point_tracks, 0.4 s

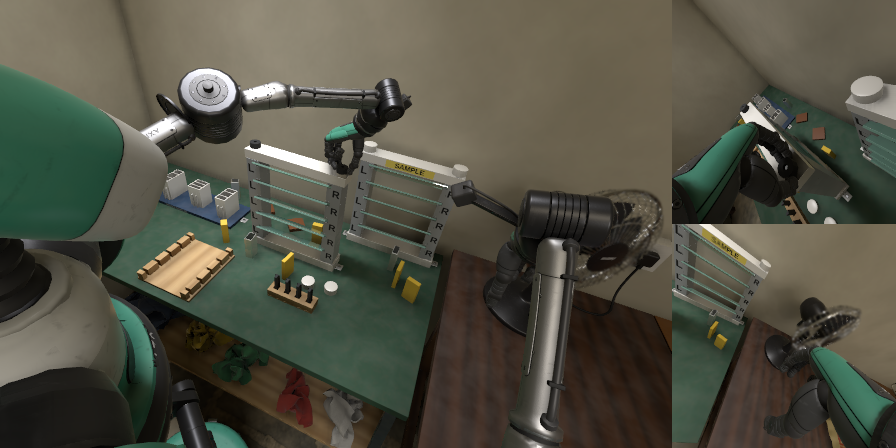R 264 96 507, -8 79 61, 64 -43 64, 66, tips 15 6 125, 23 87 126, 6 87 126, -10 40 66, -21 39 60. L 19 -146 804, -9 78 62, 75 46 -47, 26, tips 15 -26 124, 24 -66 126, 7 -67 126, -10 -41 66, -21 -39 60. Base. Camera 721, 10 -78 -62
0: (534.5, 223.9, 0.434)
1: (491.4, 298.7, 0.479)
2: (507.7, 269.2, 0.534)
3: (0.015, 0.006, 0.125)
4: (0.023, 0.087, 0.126)
5: (0.006, 0.087, 0.126)
6: (-0.010, 0.040, 0.066)
7: (-0.021, 0.039, 0.060)
10: (348.0, 118.9, 0.730)
11: (349.6, 168.9, 0.793)
12: (335.7, 162.0, 0.815)
13: (0.015, -0.026, 0.124)
14: (0.024, -0.066, 0.126)
15: (0.007, -0.067, 0.126)
16: (-0.010, -0.041, 0.066)
17: (-0.021, -0.039, 0.060)
base: (0.000, 0.000, 0.000)

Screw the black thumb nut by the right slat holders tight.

0: (534.0, 223.5, 0.433)
1: (490.9, 298.4, 0.479)
2: (507.3, 268.9, 0.534)
3: (0.015, 0.007, 0.125)
4: (0.024, 0.087, 0.126)
6: (-0.010, 0.040, 0.065)
10: (347.1, 118.8, 0.730)
11: (342.4, 168.0, 0.793)
12: (340.9, 162.9, 0.815)
13: (0.016, -0.041, 0.120)
14: (0.023, -0.057, 0.123)
15: (0.006, -0.059, 0.123)
16: (-0.010, -0.041, 0.064)
17: (-0.021, -0.039, 0.058)
